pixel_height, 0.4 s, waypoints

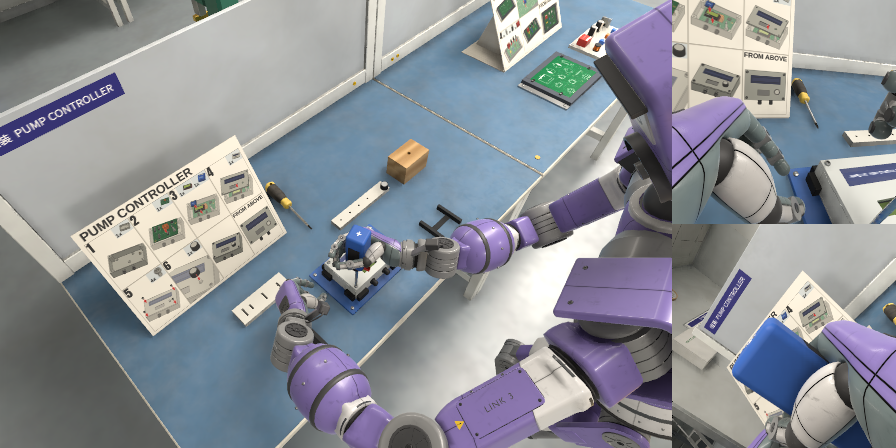R -11 794 498, -86 4 -50, -50 -2 86, 6, tips 16 31 122, 21 59 123, 5 45 120, -12 52 120. L -60 899 481, 50 71 50, 71 0 -71, 13, tips 15 -27 124, 15 -67 125, 6 -43 75, -10 -40 66. Base. Camera 1006, -1 80 60, 100 2 0

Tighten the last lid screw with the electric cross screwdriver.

R337259209499497500494t499512497i499495499m500500500r500498500 L315290107500500500501t500501501i500500500m500500500r500500500 B500500500
